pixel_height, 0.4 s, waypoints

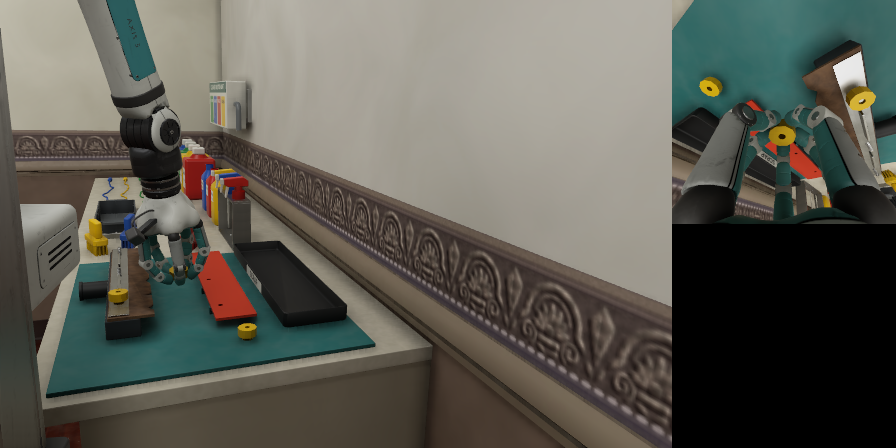R -265 300 861, 6 98 20, -44 -15 89, 24, tips 0 -20 146, 16 -7 146, 9 16 146, -13 17 147, -21 -5 147. Camera 411, 1 23 97, 100 -3 0

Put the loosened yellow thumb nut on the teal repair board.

R199302074488586515485t497523485i475519479m485472478r522467470l539509469
